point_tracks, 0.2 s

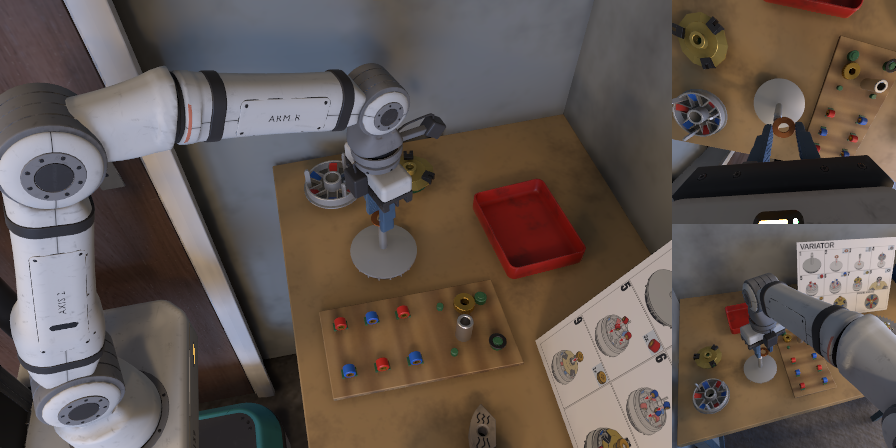R 67 -14 902, 9 62 78, 46 66 -59, 31. Camera 829, -9 -62 -78
0: (376.0, 158.0, 0.809)
1: (370.4, 202.9, 0.917)
2: (387.4, 224.8, 0.887)

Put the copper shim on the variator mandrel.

0: (378.1, 154.7, 0.819)
1: (377.3, 205.5, 0.918)
2: (383.8, 213.9, 0.907)
